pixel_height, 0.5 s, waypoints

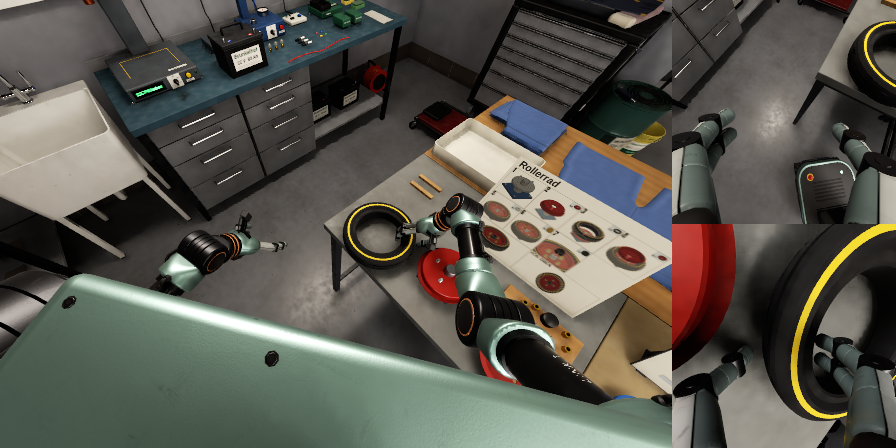R 255 764 393, -36 93 9, -90 -37 21, 67, tips 0 -43 146, 12 42 147, -12 42 147. L -211 646 342, 25 79 56, 92 0 -40, 107, tips 0 63 145, 12 -61 147, -12 -62 147. Base. Camera 797, 0 86 51, 100 0 0

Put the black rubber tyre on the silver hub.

R408239032500500500489t500505500i500495500m500495500 L263236151500500500499t500500500i500500500m500500500 B500500500
